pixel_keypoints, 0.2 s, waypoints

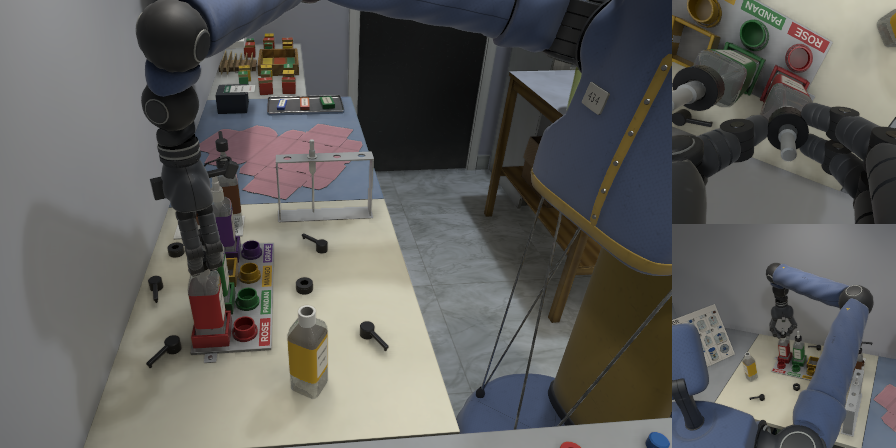R -231 51 856, 1 84 54, 46 48 -75, 26, tips 0 -24 176, 15 24 177, -15 25 178. Base. Camera 710, 0 -83 -55

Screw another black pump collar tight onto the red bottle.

R353452502365538497362554507t500508498i500494499m500493498 B500500500
